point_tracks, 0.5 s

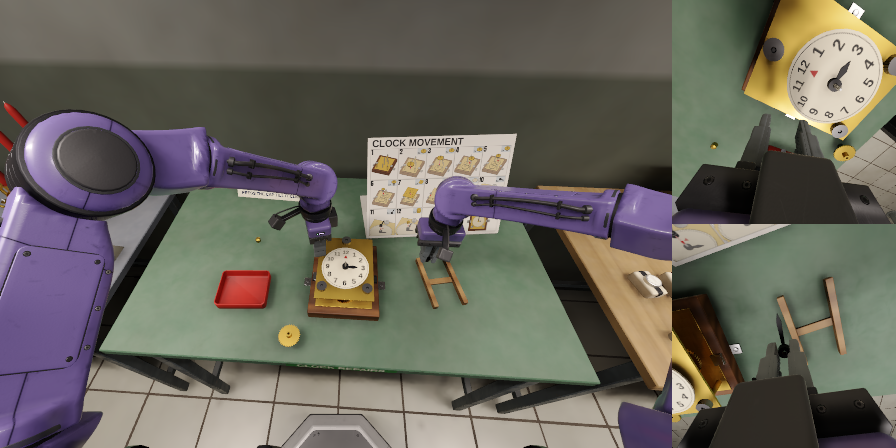R 235 81 704, -1 64 76, 100 4 -2, 15. L -44 53 692, 0 64 77, 23 75 -62, 34. Base. Head 0 50. Camera 696, 0 -64 -77
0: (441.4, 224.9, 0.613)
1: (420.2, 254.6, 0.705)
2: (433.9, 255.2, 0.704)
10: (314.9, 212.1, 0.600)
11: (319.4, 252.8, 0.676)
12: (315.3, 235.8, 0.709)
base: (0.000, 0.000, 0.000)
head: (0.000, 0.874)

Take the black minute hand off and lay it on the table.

0: (494.3, 229.7, 0.652)
1: (470.7, 257.3, 0.744)
2: (478.2, 257.7, 0.743)
10: (346.0, 228.1, 0.582)
11: (344.0, 268.7, 0.656)
12: (345.1, 250.1, 0.691)
